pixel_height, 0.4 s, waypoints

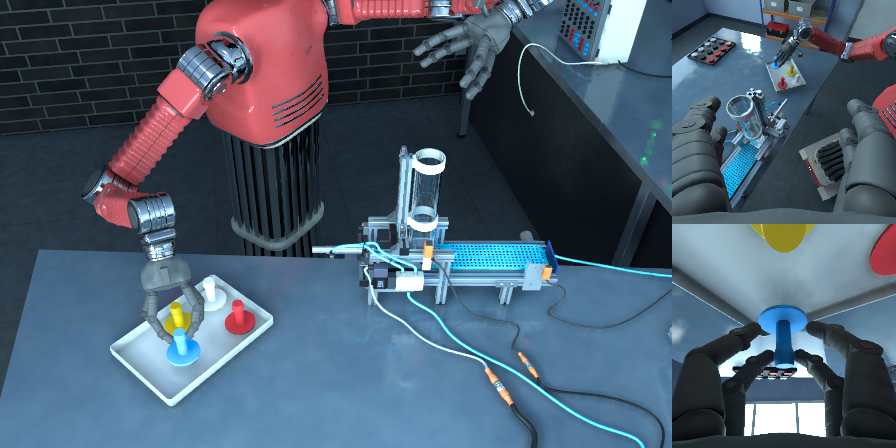R -313 990 824, 19 82 -54, 95 0 33, 46, tips 18 -31 147, 18 31 147, -18 18 149, -18 -18 150. L 213 613 1165, -73 53 -42, -50 0 87, 126, tips 18 74 146, 18 -74 147, -18 -74 147, -18 74 147. Camera 1081, 0 66 76, 100 0 0

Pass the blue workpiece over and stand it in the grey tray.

R180339061500500500499t500500500i500500499m500487496r500513496 L444070468t500500500i500501500m500500500r500499500
